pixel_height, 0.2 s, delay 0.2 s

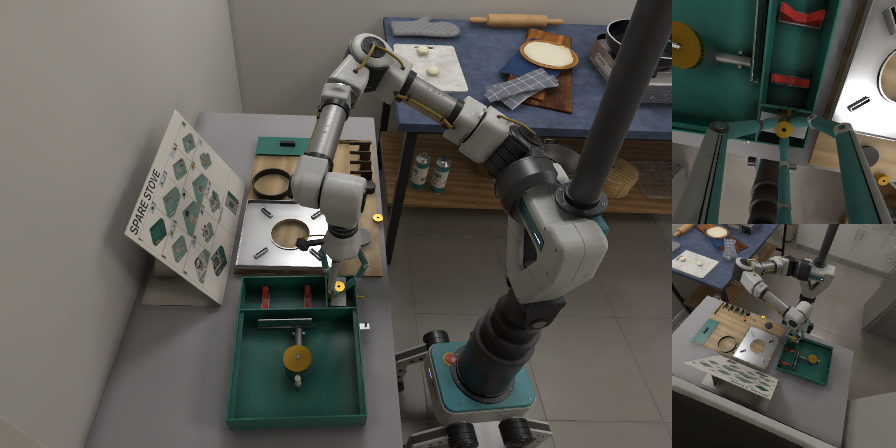R 37 877 586, 0 100 0, 31 1 95, 21, tips 0 -17 199, 15 8 199, -15 9 199. Base. Camera 963, 3 75 66, 100 -4 0

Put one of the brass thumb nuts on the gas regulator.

R337285085500629500485t500508498i484495495m515491494 B500500500
